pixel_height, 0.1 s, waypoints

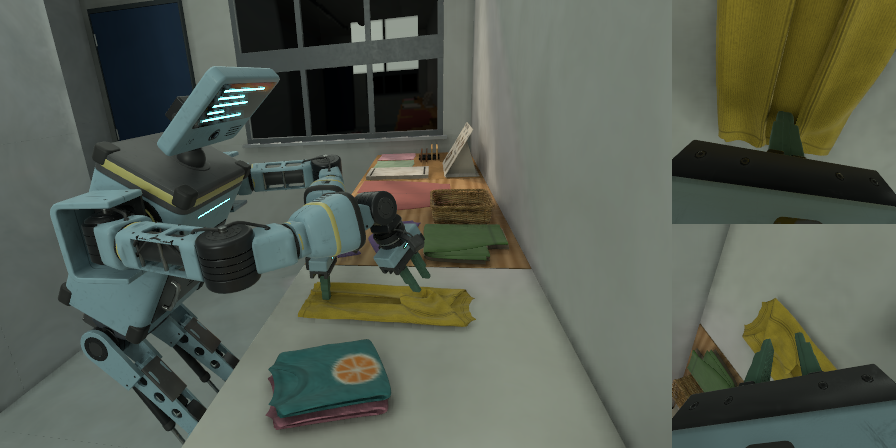R 156 427 850, 46 88 13, -63 43 -65, 31. L -65 535 1015, 0 100 0, -22 0 -98, 0. Base. Camera 556, -2 31 95, 100 7 0

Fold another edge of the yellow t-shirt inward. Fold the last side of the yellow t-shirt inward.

R418279129 L326295016500500500501 B500500500
